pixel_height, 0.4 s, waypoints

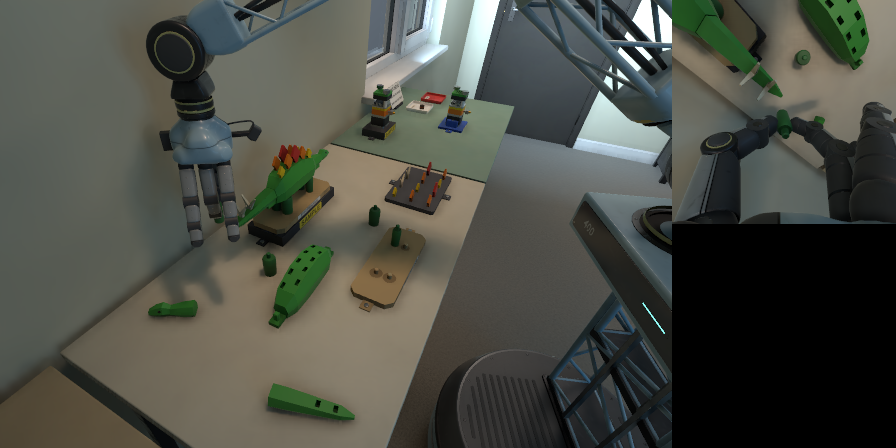R -225 400 572, 1 100 -4, 26 -4 -97, 12, tips 0 -19 174, 30 108 170, 0 17 177, -30 108 170. Base. Camera 569, 2 61 79, 100 -2 0

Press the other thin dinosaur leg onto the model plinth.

R252175228499516499488t500537478i500501500m500445459r500501500
